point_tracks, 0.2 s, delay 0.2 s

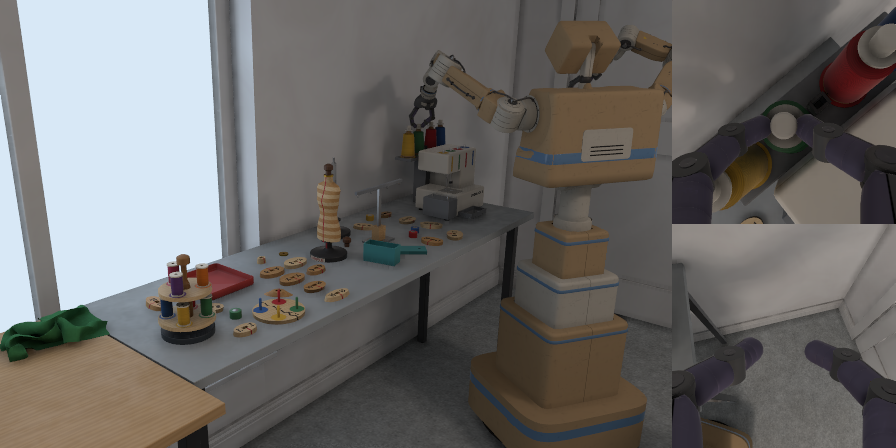R 986 -558 2603, -38 50 78, 84 -15 52, 28, tips 0 -23 146, 0 22 147. L 343 -409 2581, -13 67 73, 98 -2 19, 14, tips 0 15 145, 0 -16 147. Base. Camera 721, 0 -95 -30
0: (592.7, 68.7, 2.509)
1: (568.7, 88.9, 2.590)
2: (576.2, 88.4, 2.615)
3: (0.000, -0.023, 0.146)
4: (0.000, 0.022, 0.147)
10: (425.1, 100.1, 2.494)
11: (422.2, 123.8, 2.585)
12: (414.2, 123.7, 2.578)
13: (0.000, 0.015, 0.145)
14: (0.000, -0.016, 0.147)
base: (0.000, 0.000, 0.000)

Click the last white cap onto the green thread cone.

0: (592.8, 68.6, 2.509)
1: (568.7, 88.9, 2.590)
2: (576.3, 88.4, 2.615)
3: (0.000, -0.023, 0.147)
10: (425.2, 99.8, 2.492)
11: (424.3, 123.6, 2.584)
12: (412.4, 123.5, 2.575)
13: (0.000, 0.024, 0.147)
14: (0.000, -0.023, 0.147)
